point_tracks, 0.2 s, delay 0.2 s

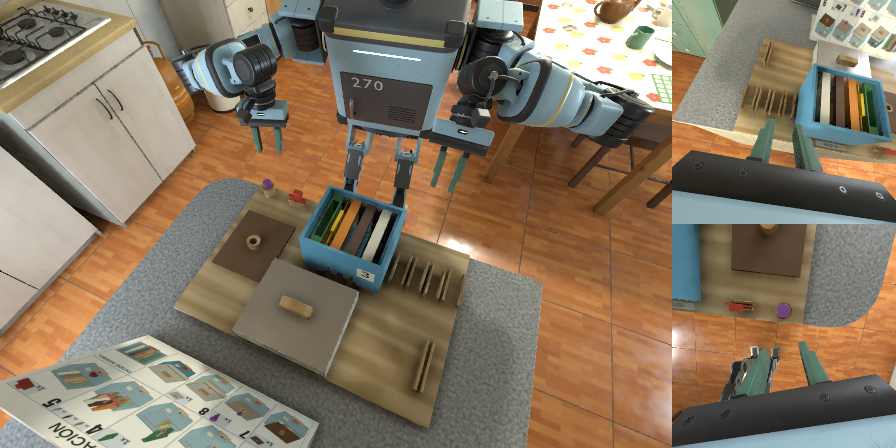R -174 -200 858, 0 68 73, -100 -6 5, 41. L 223 -83 684, -26 92 29, -92 -33 23, 26. Base. Camera 743, -2 -55 -84
0: (261.0, 102.7, 0.771)
1: (280.0, 147.0, 0.857)
2: (256.9, 145.9, 0.860)
10: (463.6, 124.7, 0.649)
11: (431.4, 179.6, 0.689)
12: (453.3, 186.2, 0.679)
base: (0.000, 0.000, 0.000)

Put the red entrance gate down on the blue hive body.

0: (261.1, 102.8, 0.771)
1: (280.0, 147.1, 0.857)
2: (257.0, 146.0, 0.860)
10: (463.8, 124.8, 0.649)
11: (431.6, 179.8, 0.689)
12: (453.4, 186.4, 0.679)
base: (0.013, 0.024, -0.035)
